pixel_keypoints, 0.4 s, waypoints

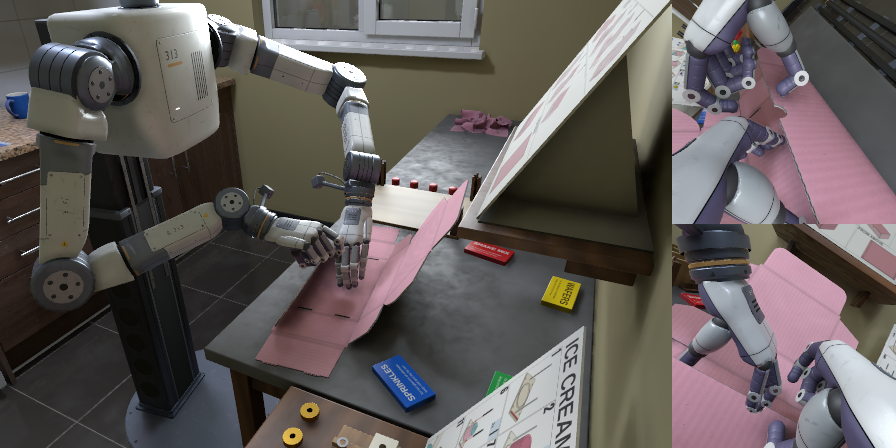R -18 81 992, 52 77 36, 80 -31 -51, 28, tips 17 17 107, 16 77 108, 6 43 74, -10 40 66, -21 39 60. L 32 97 1063, 11 89 44, 31 -45 84, 96, tips 15 8 124, 21 -101 126, 1 -106 125, -13 -103 121, -28 -102 104. Base. Camera 602, -2 -88 -47

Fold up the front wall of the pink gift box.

R457491494480560498496553501t499502499i500500500m500500500r500500500l500499500 L508500505519551503505589519t500488502i500504501m503503501r500500500l499501501 B500500499
